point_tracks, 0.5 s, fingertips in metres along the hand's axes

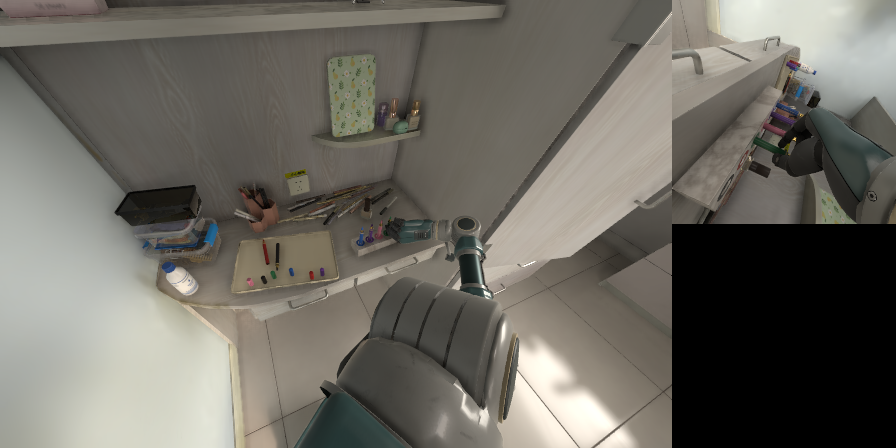R 189 5 767, -47 -36 80, -86 40 -32, 3, tips 16 34 125, 16 59 126, 6 44 66, -10 42 59, -21 40 53. Base. Head -53 47. Camera 656, 0 -68 -74
0: (416.9, 239.4, 0.671)
1: (392.8, 223.2, 0.771)
2: (387.5, 225.9, 0.764)
3 thumb: (0.016, 0.034, 0.125)
4 index: (0.016, 0.059, 0.126)
5 middle: (0.006, 0.044, 0.066)
6 ring: (-0.010, 0.042, 0.059)
7 little: (-0.021, 0.040, 0.053)
base: (0.000, 0.000, 0.000)
head: (-0.924, 0.825)

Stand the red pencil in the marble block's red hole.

0: (419.4, 240.8, 0.655)
1: (395.8, 224.6, 0.759)
2: (388.3, 228.5, 0.748)
3 thumb: (0.016, 0.027, 0.125)
4 index: (0.015, 0.065, 0.126)
5 middle: (0.007, 0.045, 0.071)
6 ring: (-0.010, 0.042, 0.061)
7 little: (-0.021, 0.040, 0.055)
